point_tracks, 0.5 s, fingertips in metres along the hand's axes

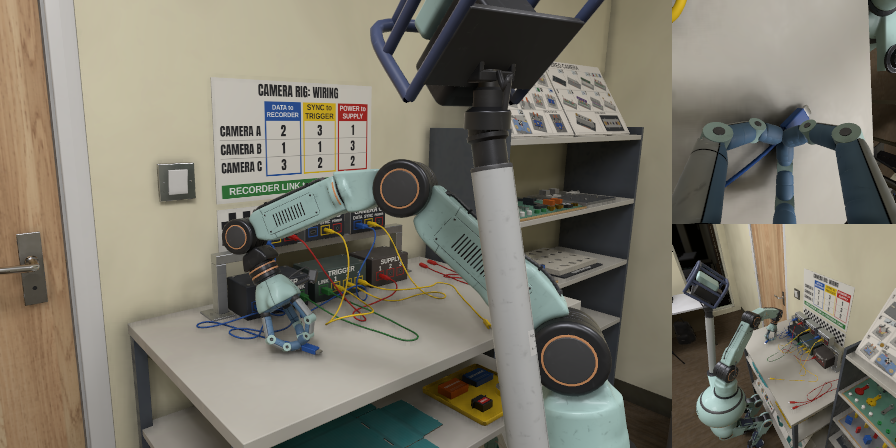R -66 243 1007, 47 87 -12, -11 -8 -99, 1, tips 0 -10 132, 5 3 130, -8 6 133. Base. Camera 1296, 0 -98 -20
0: (274.1, 291.4, 1.021)
1: (302.6, 344.2, 1.017)
2: (300.7, 345.9, 0.996)
3 thumb: (0.000, -0.010, 0.132)
4 index: (0.005, 0.003, 0.130)
5 middle: (-0.008, 0.006, 0.133)
base: (0.000, 0.000, 0.000)

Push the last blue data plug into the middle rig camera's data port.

0: (273.5, 278.0, 1.016)
1: (302.2, 331.1, 1.011)
2: (300.5, 332.4, 0.991)
3 thumb: (0.000, -0.006, 0.129)
4 index: (0.003, 0.002, 0.129)
5 middle: (-0.002, 0.002, 0.128)
